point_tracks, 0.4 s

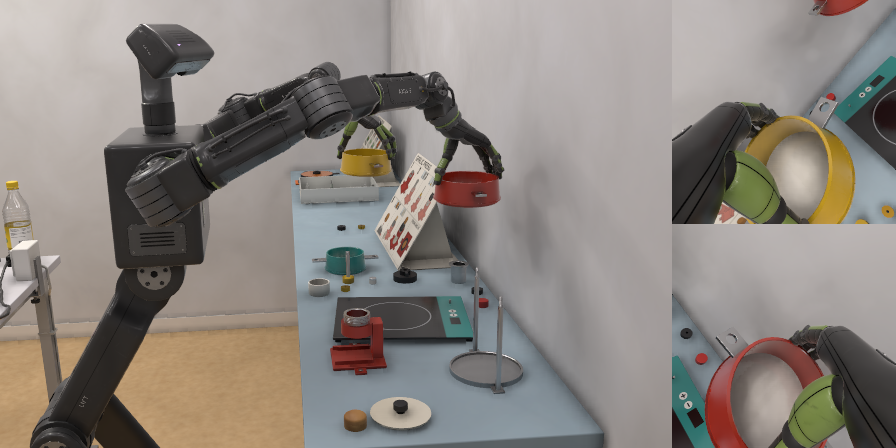R 280 -98 1556, 4 97 25, 89 -15 42, 96, tips 16 -25 117, 21 115 119, 4 116 121, -12 113 119, -28 106 101. L 74 -172 1824, 3 96 27, -97 -4 23, 96, tips 16 18 120, 21 -111 121, 5 -112 122, -12 -109 121, -28 -105 101. Base. Camera 664, -3 -97 -26
0: (465.1, 121.8, 1.526)
1: (442.6, 181.0, 1.532)
2: (486.7, 174.4, 1.580)
3: (0.016, -0.025, 0.117)
4: (0.021, 0.115, 0.119)
5: (0.004, 0.116, 0.121)
6: (-0.012, 0.113, 0.119)
7: (-0.028, 0.106, 0.101)
10: (363.7, 107.1, 1.791)
11: (342.1, 154.5, 1.838)
12: (387.2, 155.3, 1.811)
13: (0.016, 0.018, 0.120)
14: (0.021, -0.111, 0.121)
15: (0.005, -0.112, 0.122)
16: (-0.012, -0.109, 0.121)
17: (-0.028, -0.105, 0.101)
base: (0.000, 0.000, 0.000)

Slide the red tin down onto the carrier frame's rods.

0: (465.1, 121.3, 1.524)
1: (442.5, 180.5, 1.530)
2: (486.7, 173.9, 1.579)
3: (0.011, 0.001, 0.124)
4: (0.019, 0.092, 0.126)
5: (0.006, 0.100, 0.123)
6: (-0.010, 0.099, 0.123)
10: (363.6, 106.7, 1.790)
11: (341.9, 154.1, 1.836)
12: (387.1, 154.9, 1.809)
13: (0.012, -0.007, 0.125)
14: (0.019, -0.085, 0.127)
15: (0.006, -0.100, 0.124)
16: (-0.010, -0.100, 0.123)
17: (-0.028, -0.106, 0.101)
base: (-0.010, -0.095, -0.025)
